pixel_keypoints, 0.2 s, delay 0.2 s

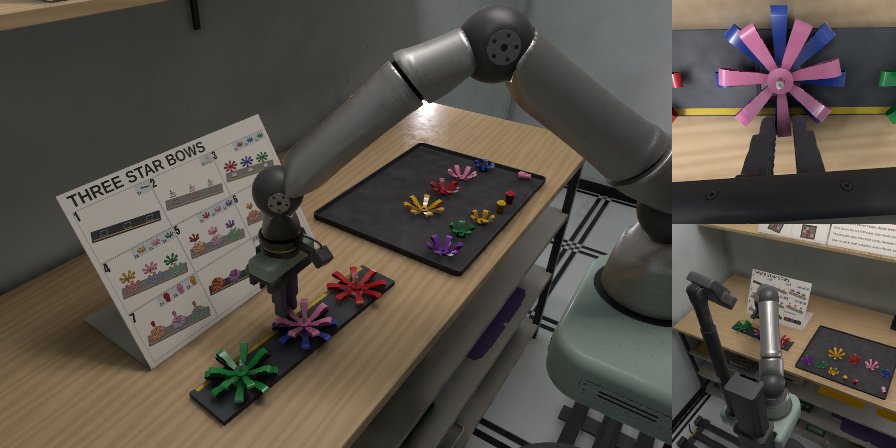R -85 139 924, 0 84 54, -59 44 -68, 15. Camera 1455, 0 -84 -53

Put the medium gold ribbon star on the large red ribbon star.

R445526495458603497442623493
